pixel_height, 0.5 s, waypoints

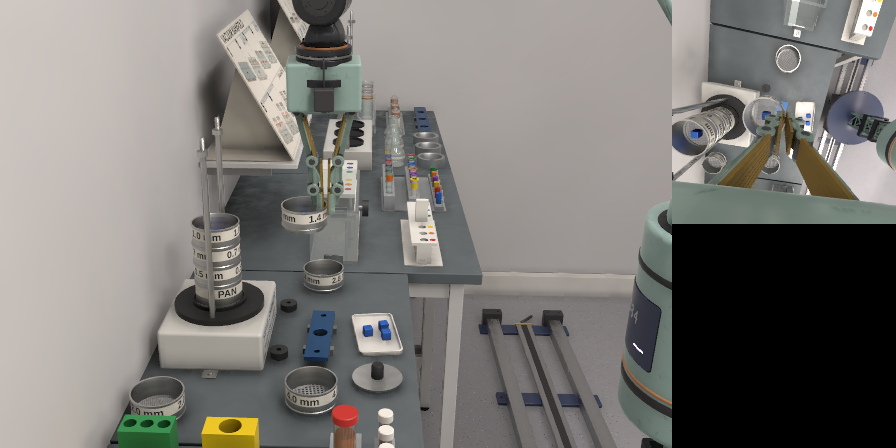R -16 465 1266, 1 100 2, 100 -1 1, 5. Camera 703, 0 37 93, 100 0 0

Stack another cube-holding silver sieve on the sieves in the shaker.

R286184286498506501496
